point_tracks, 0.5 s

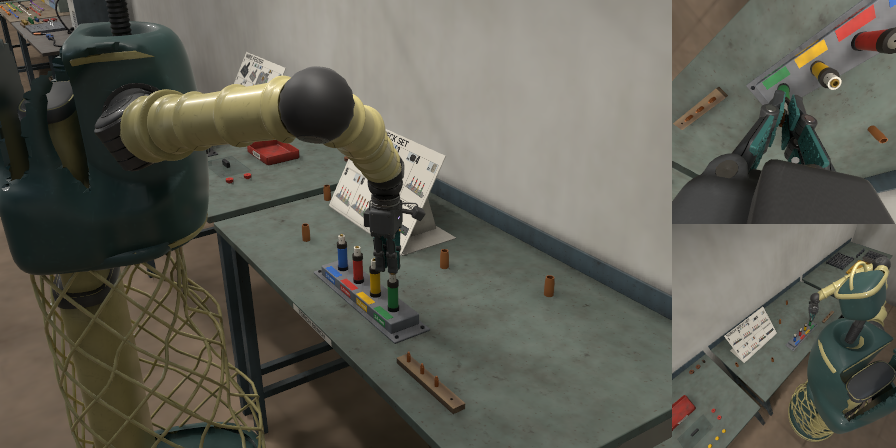R 119 90 1665, 6 90 43, 36 -42 83, 8. Base. Camera 957, -5 -90 -43
0: (385.2, 214.9, 1.614)
1: (385.0, 265.1, 1.653)
2: (388.6, 259.3, 1.677)
base: (0.000, 0.000, 0.000)

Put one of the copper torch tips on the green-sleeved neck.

0: (386.5, 214.5, 1.618)
1: (384.9, 263.5, 1.662)
2: (390.4, 260.2, 1.675)
